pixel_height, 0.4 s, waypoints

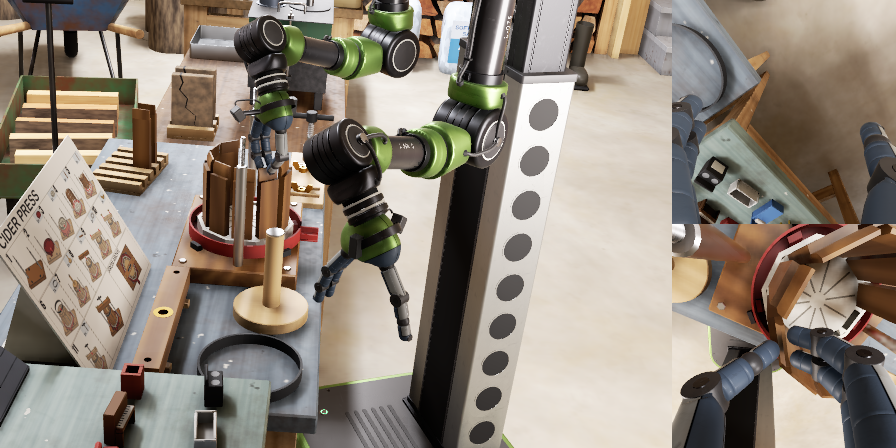R -72 688 1623, -5 99 9, -56 -10 82, 7, tips 0 -12 145, 12 11 146, -12 12 146. L 98 695 1129, 0 100 0, 77 0 -64, 126, tips 0 75 145, 12 -74 147, -12 -74 147. Base. Camera 905, 4 44 90, 100 -8 0

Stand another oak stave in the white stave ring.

R247135251499516500505t500497500i500503500m500503500 L363309210 B500500500
